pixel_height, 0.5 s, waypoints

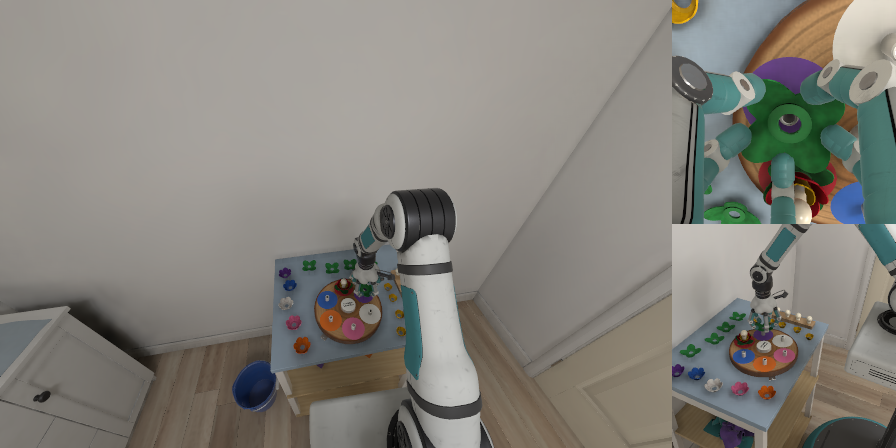R 129 798 559, 10 99 2, -98 11 -18, 54, tips 0 -33 145, 30 -11 145, 22 28 145, -22 29 146, -30 -11 145. Base. Camera 873, 0 63 77, 100 0 0

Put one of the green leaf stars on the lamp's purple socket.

R365288064501502492485t500502499i497501498m496497499r504496499l502502499 B500500500
